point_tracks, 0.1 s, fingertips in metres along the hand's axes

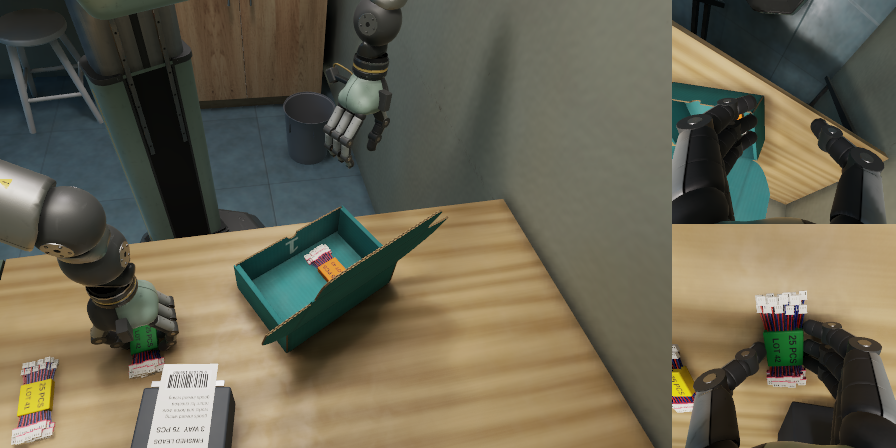R -314 183 717, -9 63 77, 93 -22 29, 38, tips 0 -28 145, 23 29 146, 0 28 146, -23 28 146. L 41 -144 847, -11 76 64, 75 -36 55, 60, tips 0 40 145, 23 -38 146, 0 -38 147, -23 -38 146. Base. Camera 1515, 9 -63 -77
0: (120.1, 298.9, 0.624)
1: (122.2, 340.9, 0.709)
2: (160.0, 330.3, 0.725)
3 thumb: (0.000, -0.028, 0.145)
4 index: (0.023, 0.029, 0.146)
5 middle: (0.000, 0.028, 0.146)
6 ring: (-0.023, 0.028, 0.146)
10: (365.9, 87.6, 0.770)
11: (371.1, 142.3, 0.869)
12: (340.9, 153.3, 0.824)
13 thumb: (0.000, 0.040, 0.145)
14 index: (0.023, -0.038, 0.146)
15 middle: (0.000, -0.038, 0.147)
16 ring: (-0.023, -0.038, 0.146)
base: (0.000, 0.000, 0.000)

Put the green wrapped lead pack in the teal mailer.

0: (118.9, 296.3, 0.619)
1: (126.0, 337.5, 0.705)
2: (154.6, 329.6, 0.718)
3 thumb: (0.000, -0.018, 0.142)
4 index: (0.023, 0.023, 0.145)
5 middle: (0.000, 0.023, 0.145)
6 ring: (-0.023, 0.023, 0.146)
10: (365.9, 87.7, 0.770)
11: (371.2, 142.4, 0.869)
12: (340.8, 153.3, 0.824)
13 thumb: (0.000, 0.039, 0.145)
